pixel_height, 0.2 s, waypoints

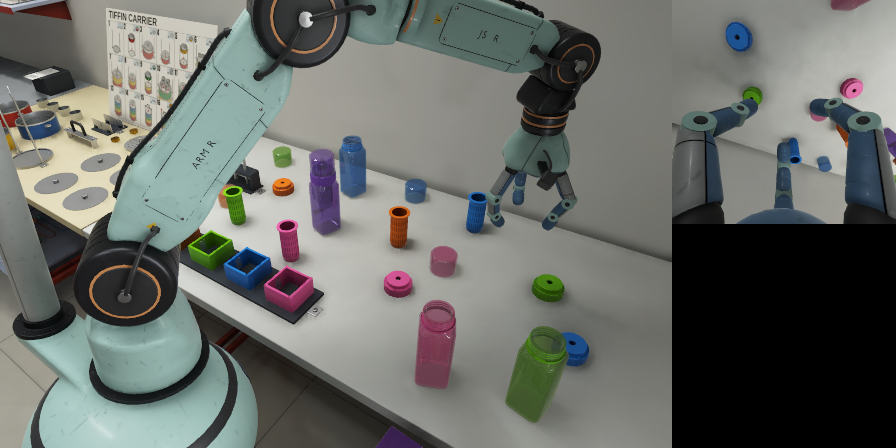R 279 454 634, 0 100 1, -77 -1 64, 67, tips 0 -42 146, 36 21 147, -36 20 146. Base. Camera 671, -3 59 81, 100 5 0

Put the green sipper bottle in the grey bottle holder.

R536249217499501501499t500500500i501500500m500500500 B500500500
